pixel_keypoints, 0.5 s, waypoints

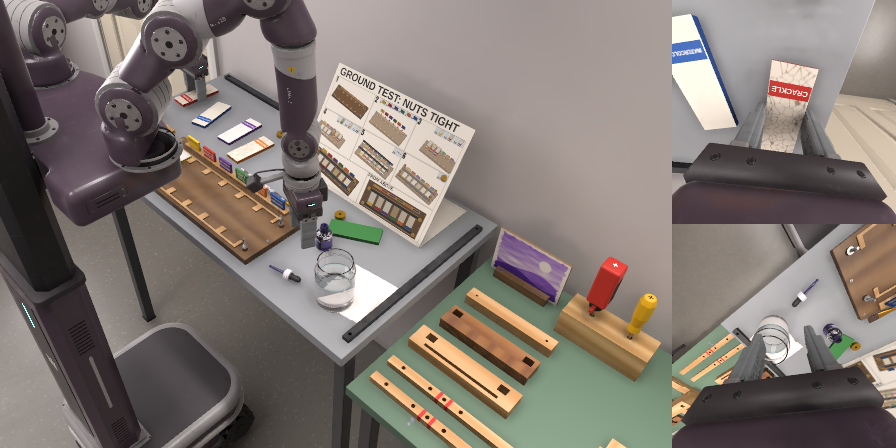R -66 14 1205, -3 74 67, -35 -64 68, 55. L -433 -407 1885, -2 73 68, -68 -51 53, 49. Base. Camera 1828, 2 -74 -68

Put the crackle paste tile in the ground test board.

R465439500 L350255446351305448362316449 B500500500
